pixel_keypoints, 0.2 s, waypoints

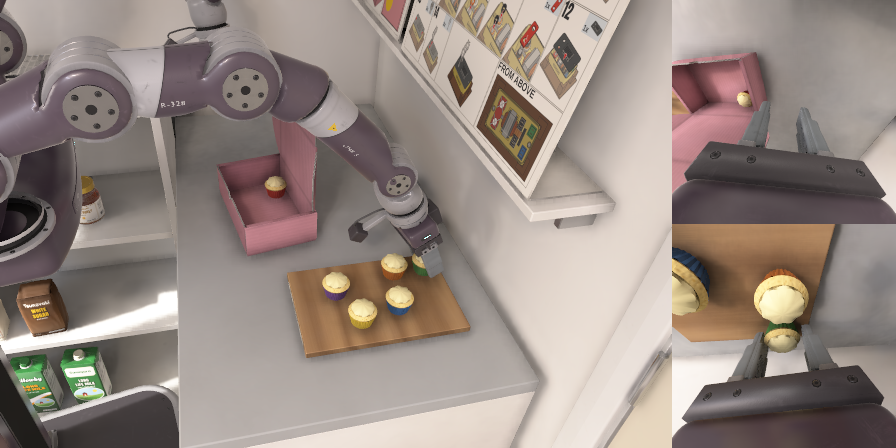R 158 59 963, 34 62 70, -40 -58 71, 48. L -221 -255 1143, 14 86 49, -10 -48 87, 39. Base. Camera 683, 4 -78 -63

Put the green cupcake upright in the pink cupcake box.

R571484500597566502579532498 L380230500 B500500500
